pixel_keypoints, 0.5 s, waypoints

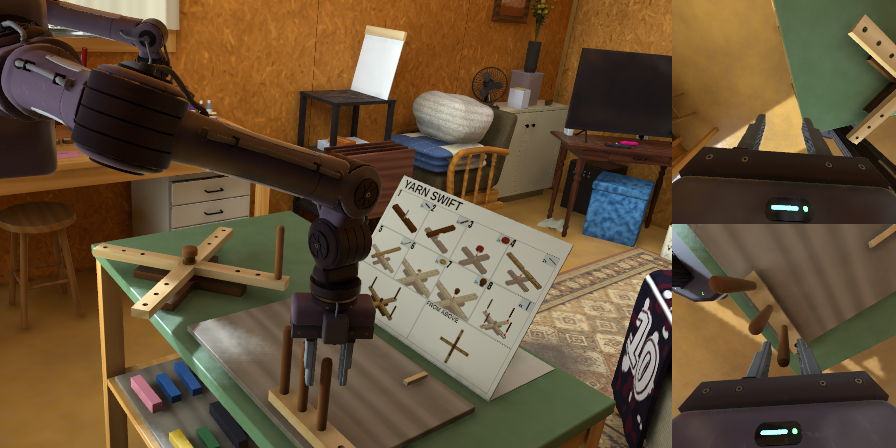R -14 215 896, -9 93 35, 99 4 15, 36. L -459 -181 1583, -9 93 36, 28 37 -89, 52. Base. Camera 647, 9 -93 -36

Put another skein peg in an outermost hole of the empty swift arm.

R495636509469745509507744509 L317321500318397500318386500 B500500500
